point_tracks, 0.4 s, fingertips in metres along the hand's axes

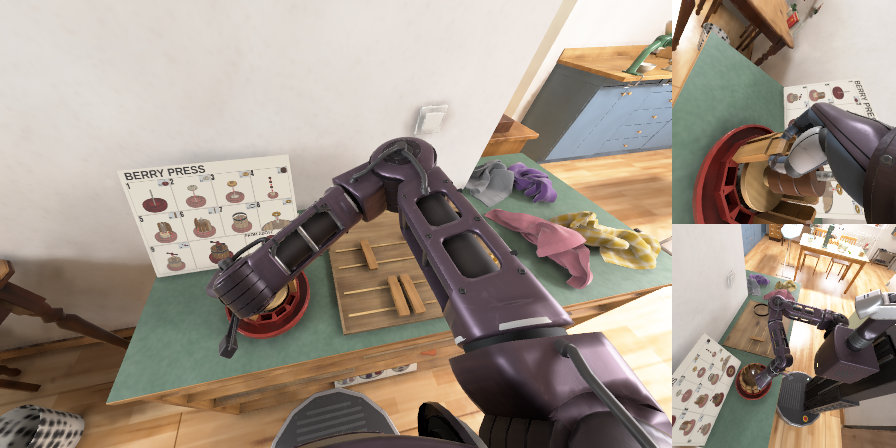R -198 151 460, 7 49 87, -94 -26 22, 12, tips 13 22 104, 12 56 105, 6 38 53, -9 36 47, -18 35 43. Base. Camera 1383, 0 -68 -74
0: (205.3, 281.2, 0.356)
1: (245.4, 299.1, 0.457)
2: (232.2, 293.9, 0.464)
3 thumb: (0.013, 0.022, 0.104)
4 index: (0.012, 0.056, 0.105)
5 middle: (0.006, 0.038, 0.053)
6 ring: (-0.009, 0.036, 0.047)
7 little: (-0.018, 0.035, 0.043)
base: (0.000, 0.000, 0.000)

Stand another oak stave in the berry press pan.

0: (208.0, 283.9, 0.361)
1: (244.2, 299.6, 0.464)
2: (236.0, 296.3, 0.468)
3 thumb: (0.014, 0.033, 0.101)
4 index: (0.014, 0.044, 0.102)
6 ring: (-0.009, 0.036, 0.046)
